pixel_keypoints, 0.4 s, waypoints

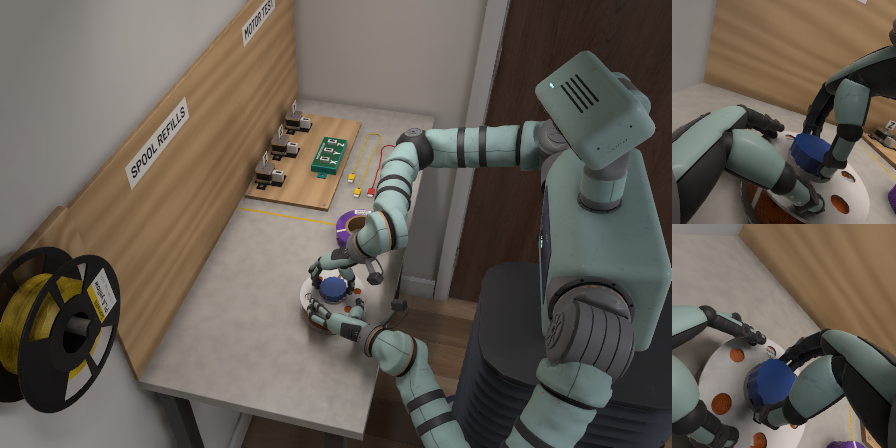R -6 130 1201, -1 73 68, -96 -19 19, 53, tips 12 6 105, 17 73 105, 3 72 105. L 1 163 1188, -14 -36 92, 99 -1 15, 81, tips 15 6 102, 18 -89 104, 4 -90 105. Base. Camera 1839, 0 -73 -68

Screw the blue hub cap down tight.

R497532501514581519478604482t500493500i500505500m500507500 L508665504521618503478620505t495499500i500500500m494506501 B500500500
